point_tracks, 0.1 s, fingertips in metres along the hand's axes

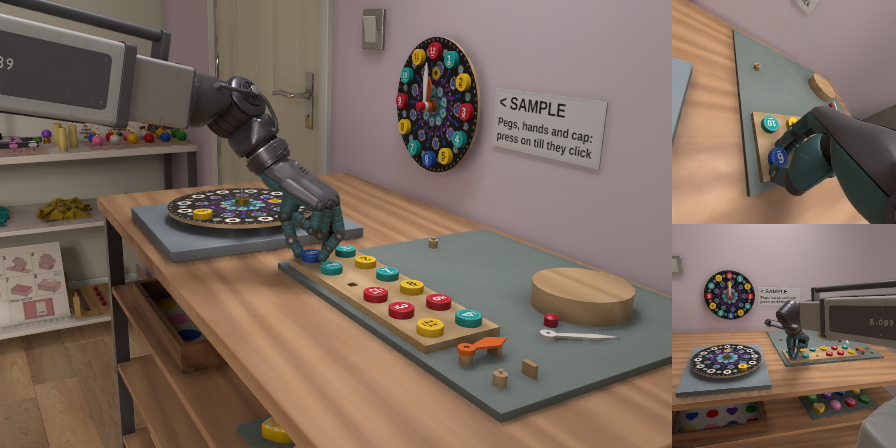R -34 37 1007, -3 96 27, 98 7 -17, 23, tips 15 27 122, 24 65 123, 6 65 123, -8 29 69, -16 31 59. Base. Camera 350, 2 -96 -27
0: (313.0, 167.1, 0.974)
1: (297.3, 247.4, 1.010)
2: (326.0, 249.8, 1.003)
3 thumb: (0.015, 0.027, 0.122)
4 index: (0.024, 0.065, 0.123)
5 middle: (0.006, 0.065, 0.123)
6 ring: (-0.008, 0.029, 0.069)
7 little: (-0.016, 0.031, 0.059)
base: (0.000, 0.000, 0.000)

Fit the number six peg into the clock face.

0: (313.2, 157.8, 0.972)
1: (302.4, 239.1, 1.006)
2: (321.1, 240.6, 1.001)
3 thumb: (0.017, 0.047, 0.114)
4 index: (0.022, 0.053, 0.120)
5 middle: (0.005, 0.055, 0.120)
6 ring: (-0.008, 0.028, 0.066)
7 little: (-0.017, 0.031, 0.057)
